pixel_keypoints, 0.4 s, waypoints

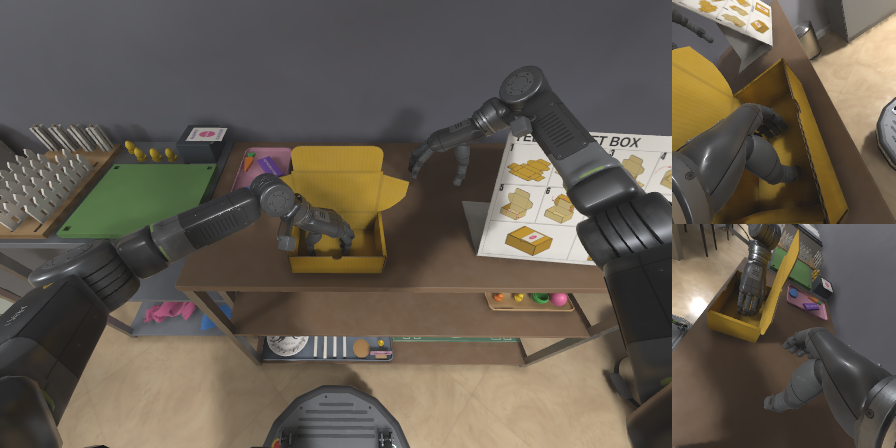R 234 -111 635, -5 73 69, -97 -20 14, 84, tips 15 -3 124, 21 97 126, 4 97 125, -12 97 122, -28 96 106. L -17 64 671, 0 63 78, -99 13 -11, 62, tips 16 -7 124, 22 -84 125, 4 -83 125, -13 -85 122, -27 -87 109. Base. Head 0 49. Camera 1396, 0 -63 -77

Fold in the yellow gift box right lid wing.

R571350504578430505538415510t500500500i500500500m500500500r500501500l500501500 L490497516477545514505539513t499497500i499499501m500498501r500500500l500500500 B500500500 E499500
